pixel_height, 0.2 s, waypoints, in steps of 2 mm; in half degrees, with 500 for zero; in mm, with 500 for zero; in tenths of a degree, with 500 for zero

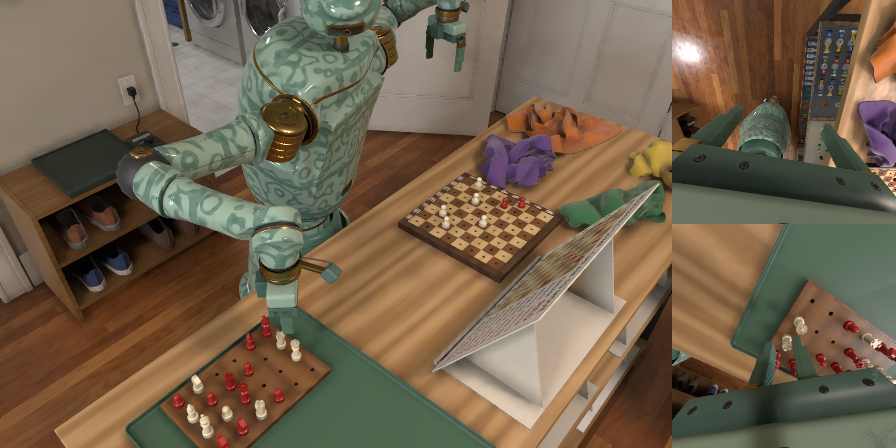R -107 764 656, 0 100 1, 3 1 -100, 24. L 294 683 1559, 0 100 -1, 56 -1 -83, 110. Base. Camera 1630, -2 64 77, 100 3 0

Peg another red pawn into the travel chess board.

R263336431499500501500 L443060473
